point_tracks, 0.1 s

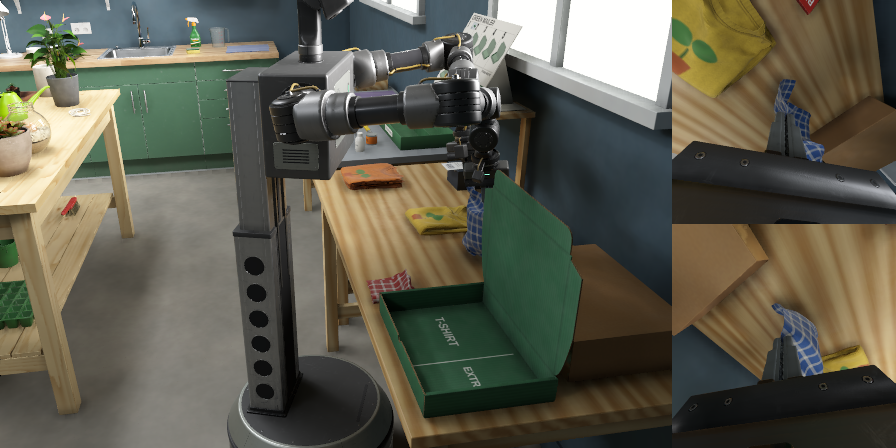R 402 -48 1672, 17 84 51, -97 5 24, 2. L 392 -122 1839, 15 97 19, 73 1 -68, 2. Base. Camera 1658, -2 -91 -41
0: (485.0, 164.2, 1.611)
1: (491.4, 204.5, 1.670)
2: (482.9, 204.9, 1.675)
10: (465.3, 139.9, 1.817)
11: (473.3, 180.9, 1.832)
12: (466.8, 181.2, 1.847)
base: (0.000, 0.000, 0.000)

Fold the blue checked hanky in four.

0: (486.7, 159.9, 1.605)
1: (492.1, 200.2, 1.666)
2: (484.3, 200.8, 1.669)
10: (464.3, 135.9, 1.815)
11: (472.6, 176.8, 1.832)
12: (466.1, 177.2, 1.843)
